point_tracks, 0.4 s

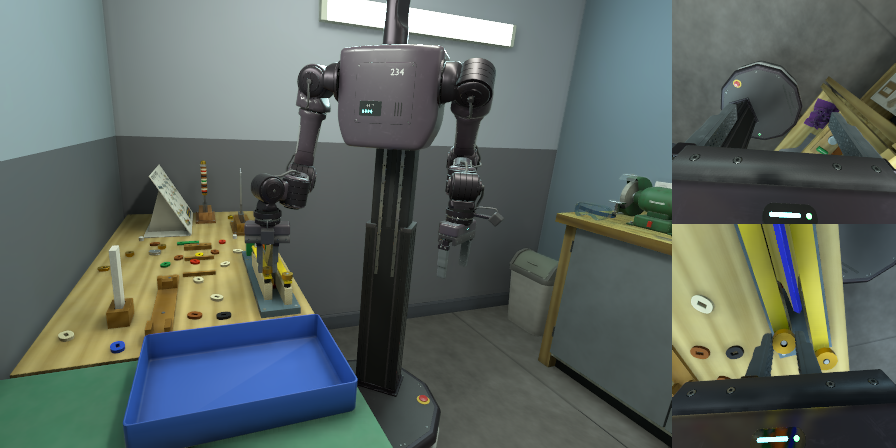R -177 113 982, -5 96 26, 99 0 16, 25. L 300 110 971, -5 96 26, -68 16 -72, 110. Base. Camera 1252, 5 -97 -26
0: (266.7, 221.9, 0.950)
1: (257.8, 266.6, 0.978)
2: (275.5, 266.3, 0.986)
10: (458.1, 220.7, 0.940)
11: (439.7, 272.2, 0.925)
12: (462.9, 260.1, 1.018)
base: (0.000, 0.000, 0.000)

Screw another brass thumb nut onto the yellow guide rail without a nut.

0: (266.6, 221.7, 0.951)
1: (255.0, 268.3, 0.965)
2: (276.6, 264.5, 0.999)
10: (457.9, 220.6, 0.940)
11: (439.5, 272.2, 0.925)
12: (462.7, 260.0, 1.018)
